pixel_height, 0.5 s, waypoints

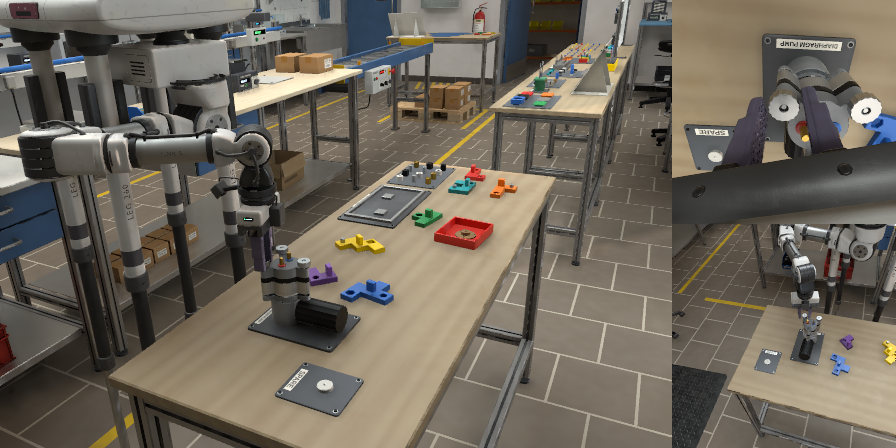R -156 483 991, -1 100 0, 21 0 98, 31. Base. Camera 628, -1 39 92, 100 4 0

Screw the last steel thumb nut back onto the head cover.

R262259145501359500500 B500500500
